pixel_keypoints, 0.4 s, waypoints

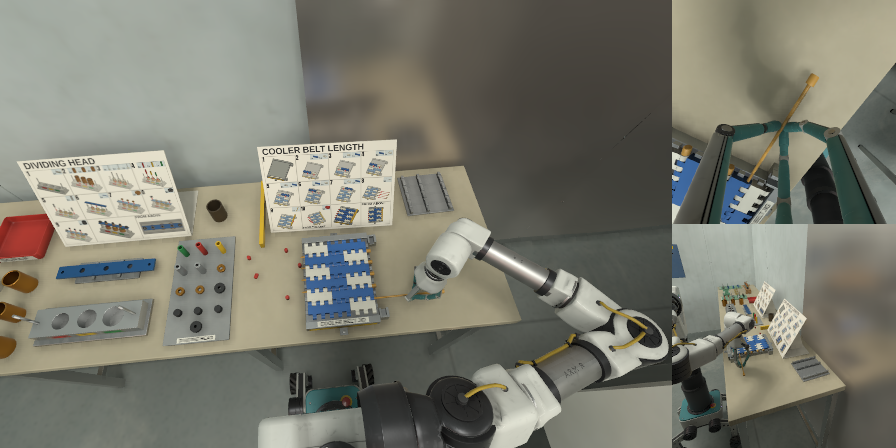R 239 215 981, -4 49 87, 9 87 -49, 2, tips 0 -11 199, 4 2 200, -5 3 200. Base. Head -6 60. Camera 993, -1 -50 -87

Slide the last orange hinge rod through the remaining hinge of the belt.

R571588499561605497561611502t500505498i493496497m506497498 B500500500
